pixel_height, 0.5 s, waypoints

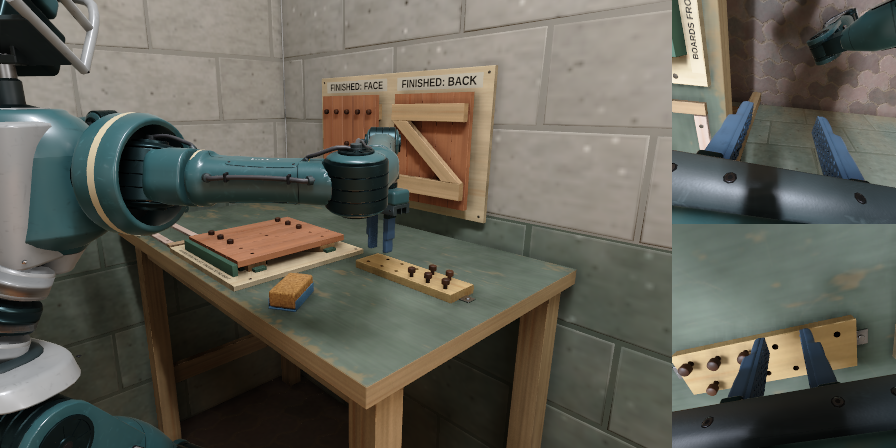R 89 281 891, -1 100 0, -65 0 76, 32. L -509 246 1009, 0 100 1, -83 0 -55, 61. Base. Camera 361, 0 26 97, 100 1 0

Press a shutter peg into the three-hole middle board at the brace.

R412262048500500499500
